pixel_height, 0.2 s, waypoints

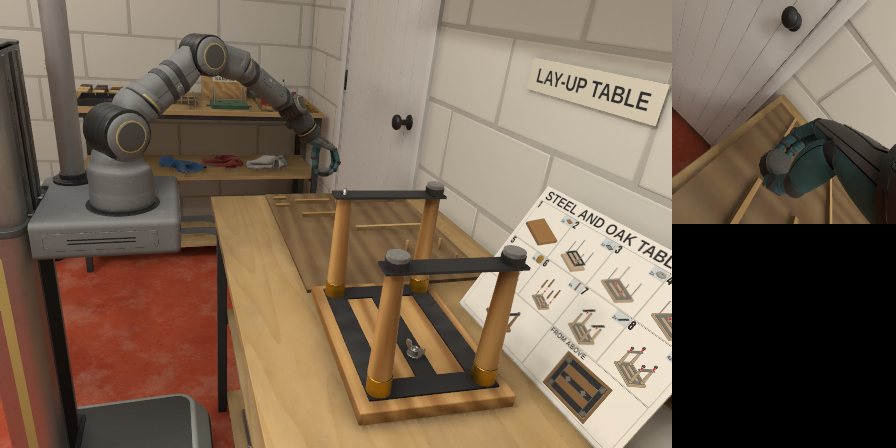R 5 466 1456, 3 100 1, 95 -3 32, 27, tips 13 18 104, 20 59 105, 5 58 105. Base. Camera 571, 4 40 92, 100 -9 0

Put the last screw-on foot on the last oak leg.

R326163142500495500486t502520494i499490498m500490497 B500500500
